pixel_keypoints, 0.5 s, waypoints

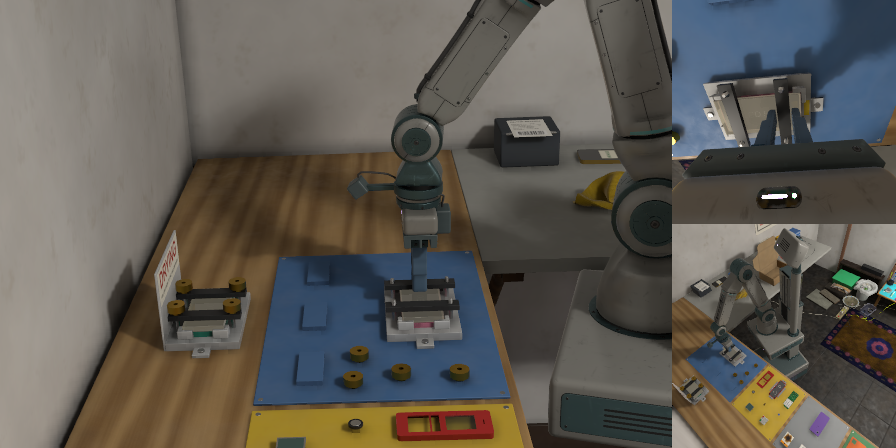R 123 81 1467, 4 92 38, 2 -38 92, 22. Camera 1484, -5 -92 -38

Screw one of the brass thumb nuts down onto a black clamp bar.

R580453495581577493579557496
